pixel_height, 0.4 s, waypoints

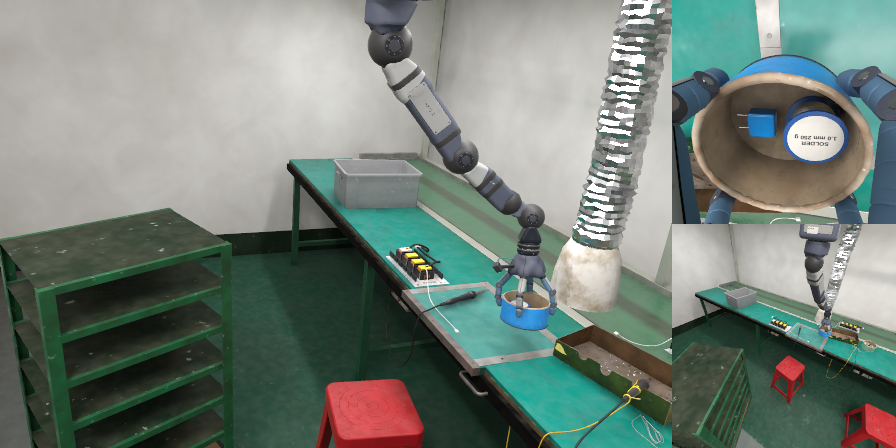R 569 709 1352, 4 98 -17, 50 13 86, 122, tips 0 -67 147, 65 -1 147, 0 71 147, -73 0 148. Base. Camera 849, 2 34 94, 100 -6 0

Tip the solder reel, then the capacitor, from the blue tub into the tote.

R523304140500500500485t500514501i476501499m502477501r522497502 B502552492
